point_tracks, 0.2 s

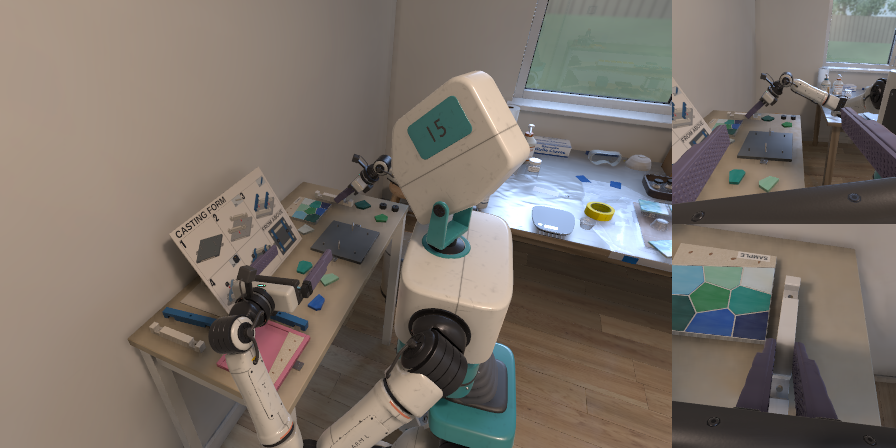R 13 -107 1577, -61 42 67, 45 -51 73, 19. L -82 68 867, 37 -47 80, 92 4 -40, 128. Base. Camera 844, 0 -82 -57
0: (357.4, 182.6, 1.497)
1: (336.1, 199.2, 1.563)
2: (340.4, 194.8, 1.592)
10: (271.8, 285.1, 0.771)
11: (328.5, 255.7, 0.838)
12: (270.6, 250.8, 0.897)
base: (0.000, 0.000, 0.000)

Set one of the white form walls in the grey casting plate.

0: (359.9, 176.0, 1.471)
1: (338.7, 192.9, 1.538)
2: (340.6, 190.6, 1.554)
10: (271.8, 285.2, 0.771)
11: (328.5, 255.8, 0.838)
12: (270.6, 250.8, 0.896)
